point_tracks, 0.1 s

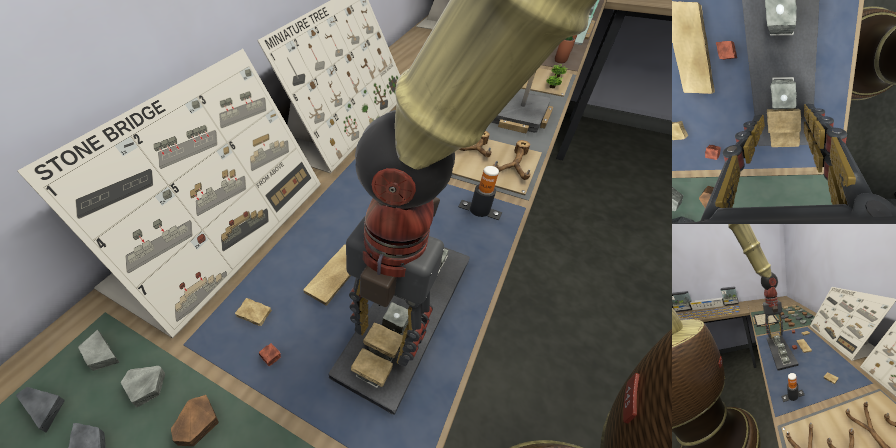R 65 143 536, 3 71 70, 86 34 -38, 56. Base. Camera 545, -4 -72 -70
0: (390.2, 274.8, 0.452)
1: (358.6, 319.1, 0.550)
2: (410.9, 344.3, 0.521)
base: (0.000, 0.000, 0.000)

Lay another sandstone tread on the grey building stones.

0: (390.9, 274.3, 0.451)
1: (358.1, 318.3, 0.550)
2: (412.5, 344.5, 0.520)
